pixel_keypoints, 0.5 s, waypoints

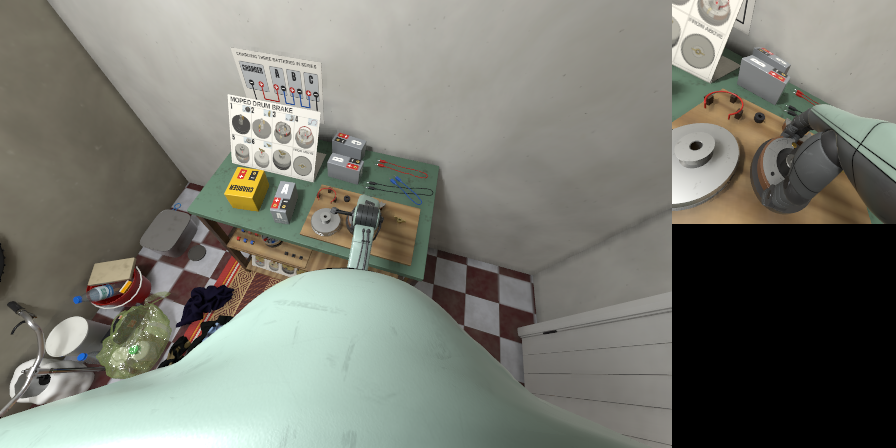R 85 -24 969, -14 44 89, 39 -80 46, 89, tips 20 5 149, 30 110 151, 9 116 150, -13 52 68. Camera 890, 0 -51 -86

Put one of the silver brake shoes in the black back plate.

R528466500515508496526471503t500490500i500508500m500506500r500499503
